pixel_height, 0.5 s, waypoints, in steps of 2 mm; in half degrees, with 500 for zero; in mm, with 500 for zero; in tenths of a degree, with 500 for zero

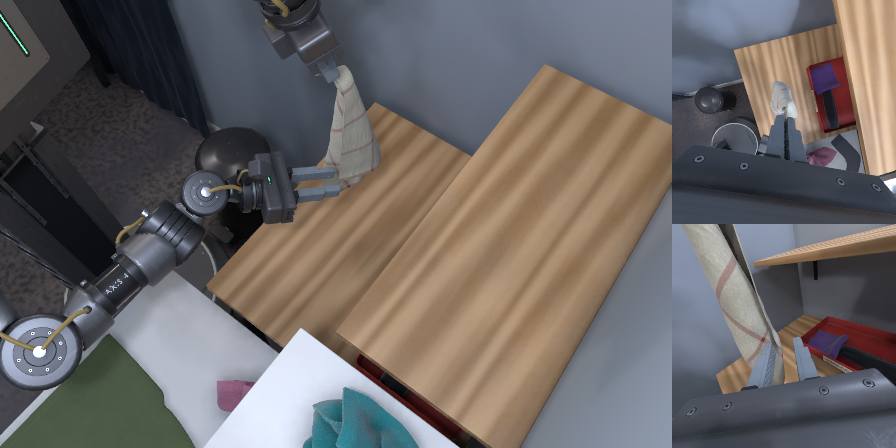R -32 784 494, 94 25 25, 26 0 -97, 26. L -25 560 533, 28 95 13, 42 0 -91, 3. Base. Camera 1842, -2 88 47, 100 3 0

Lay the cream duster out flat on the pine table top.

R342179526500501500500 L328068641500500500501 B500500500
